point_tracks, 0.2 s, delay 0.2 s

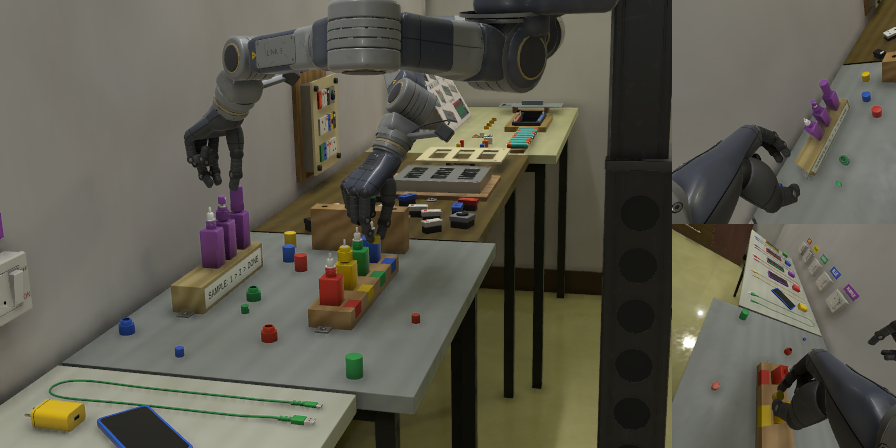R 65 17 1618, 4 96 26, -73 21 -65, 4, tips 15 32 124, 16 57 126, 6 44 67, -10 41 60, -21 41 54. L -187 -72 1590, 4 96 26, 69 16 -70, 39, tips 15 -20 125, 24 -74 125, 6 -74 125, -10 -40 66, -22 -39 60. Base. Camera 576, -4 -96 -26
0: (371.1, 163.1, 1.587)
1: (378.2, 231.4, 1.625)
2: (368.3, 234.4, 1.610)
3: (0.015, 0.032, 0.124)
4: (0.016, 0.057, 0.126)
5: (0.006, 0.044, 0.067)
6: (-0.010, 0.041, 0.060)
7: (-0.021, 0.041, 0.054)
10: (216.7, 107.3, 1.558)
11: (233.0, 181.7, 1.569)
12: (211.6, 177.0, 1.610)
13: (0.015, -0.020, 0.125)
14: (0.024, -0.074, 0.125)
15: (0.006, -0.074, 0.125)
16: (-0.010, -0.040, 0.066)
17: (-0.022, -0.039, 0.060)
base: (0.000, 0.000, 0.000)

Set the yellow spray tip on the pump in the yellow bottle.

0: (340.2, 148.1, 1.618)
1: (346.7, 215.5, 1.657)
2: (339.3, 218.1, 1.642)
3: (0.016, 0.038, 0.122)
4: (0.017, 0.052, 0.124)
5: (0.006, 0.044, 0.066)
6: (-0.010, 0.041, 0.059)
10: (216.7, 107.1, 1.558)
11: (233.0, 181.5, 1.569)
12: (211.6, 176.9, 1.610)
13: (0.015, -0.020, 0.124)
15: (0.006, -0.073, 0.125)
17: (-0.021, -0.040, 0.059)
